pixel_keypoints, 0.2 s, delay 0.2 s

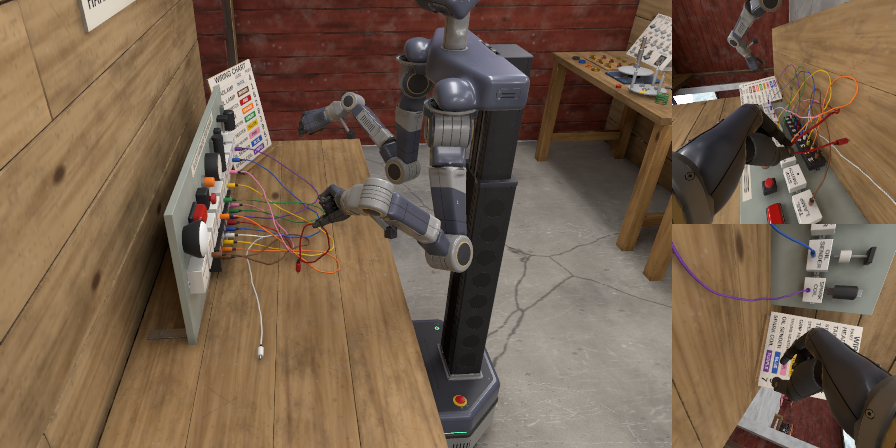R -111 -339 2018, -36 20 91, -88 25 -41, 13, tips 15 27 125, 15 66 125, 6 44 74, -10 41 66, -21 40 59. L -42 -6 1331, -75 48 45, -18 51 -84, 0, tips 15 -38 126, 16 -52 126, 6 -45 63, -10 -43 56, -22 -42 51. Base. Camera 1733, 0 -85 -52

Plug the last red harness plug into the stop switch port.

R480347500473363499467365501t500500499i500499500m500500500r500500500l500500499 L519459500480499498483491502t501483494i502513496m500501501r500500500l501501501 B500500500
